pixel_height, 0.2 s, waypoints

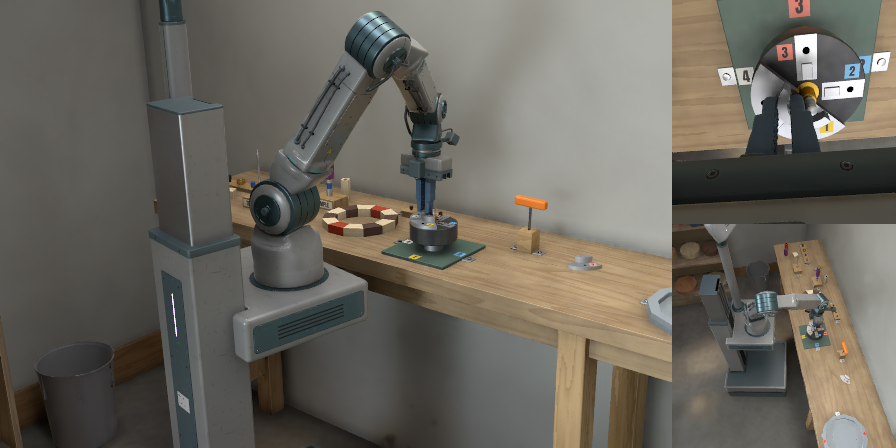R 178 618 1921, -3 100 -2, 74 1 -67, 10. Base. Camera 720, -1 32 95, 100 4 0

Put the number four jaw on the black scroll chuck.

R425208098500500500490 B500500500
